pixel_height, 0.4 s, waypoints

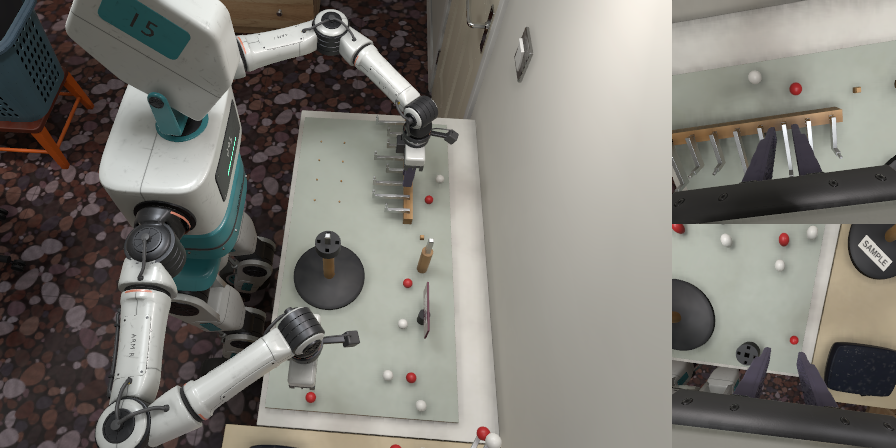R -61 1077 267, 0 100 0, -8 0 -100, 45. L 191 1158 810, 0 100 0, -8 0 -100, 26. Base. Camera 1235, 0 87 50, 100 0 0

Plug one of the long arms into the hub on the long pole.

R308369158 L406181055500500500500 B500500500
